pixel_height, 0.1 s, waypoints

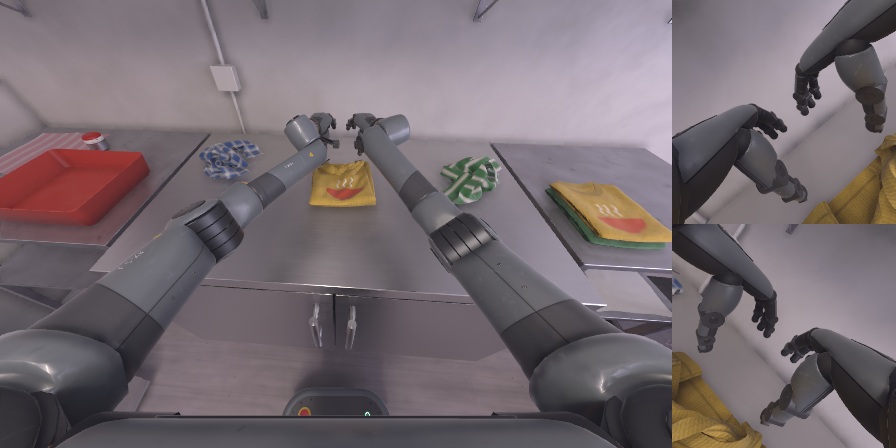R 70 392 741, -17 86 49, -29 -52 80, 84, tips 17 -3 124, 28 97 125, 6 97 125, -17 97 121. L -29 390 744, 12 85 51, -21 53 -82, 84, tips 16 4 124, 28 -97 125, 6 -97 125, -17 -97 121. Base. Head 0 49. Camera 483, 0 75 66, 100 0 0

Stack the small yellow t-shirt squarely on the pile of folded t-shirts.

R356138096499500500499t499501500i500500500m500500500r500500500 L326137097499501500500t500500500i500500500m500500500r500500500 B500500500 E499500
